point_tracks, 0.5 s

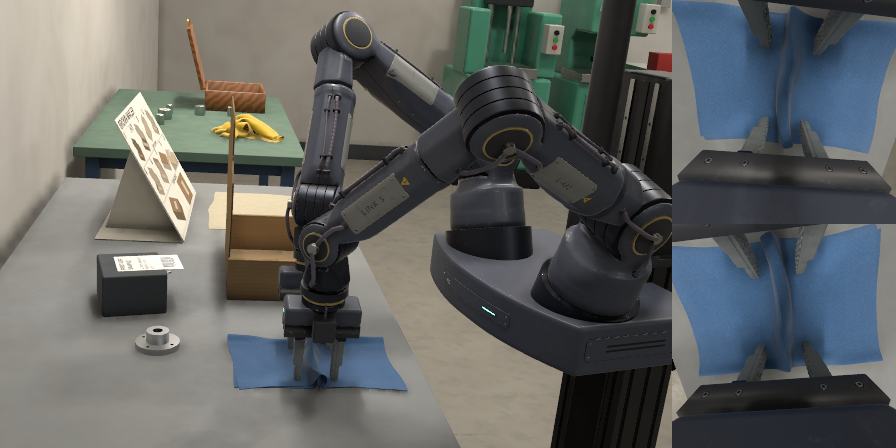R -43 192 1373, -6 99 15, -99 -4 -14, 51. L -30 224 1270, -9 91 40, 99 4 15, 44. Base. Camera 1392, 8 -96 -28
0: (313.1, 268.5, 1.355)
1: (330.3, 340.4, 1.378)
2: (287.4, 339.5, 1.368)
10: (322.1, 301.3, 1.221)
11: (336.0, 370.5, 1.274)
12: (294.0, 370.0, 1.265)
base: (0.000, 0.000, 0.000)

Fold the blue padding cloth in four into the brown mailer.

0: (313.3, 270.4, 1.357)
1: (323.8, 342.1, 1.378)
2: (294.4, 341.6, 1.371)
10: (322.2, 303.7, 1.222)
11: (329.1, 372.4, 1.274)
12: (301.4, 372.1, 1.268)
